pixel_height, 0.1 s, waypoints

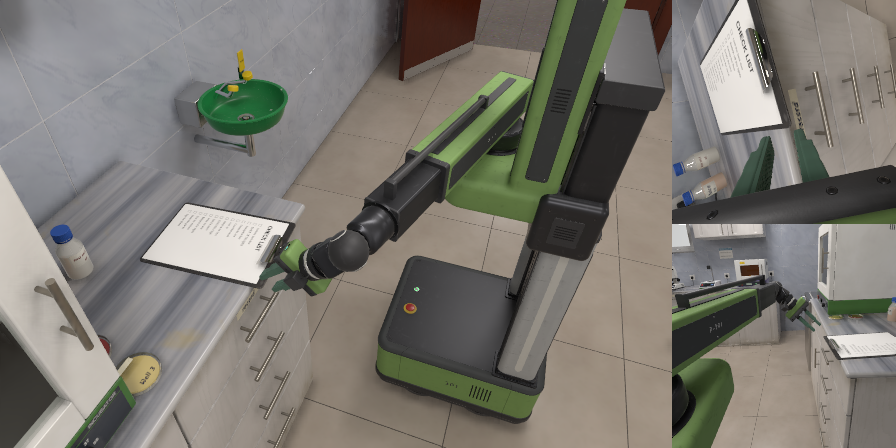R -150 807 714, -63 69 35, 65 72 -25, 27. Camera 1032, -1 67 74, 100 2 0

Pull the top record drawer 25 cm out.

R273288195502500502500
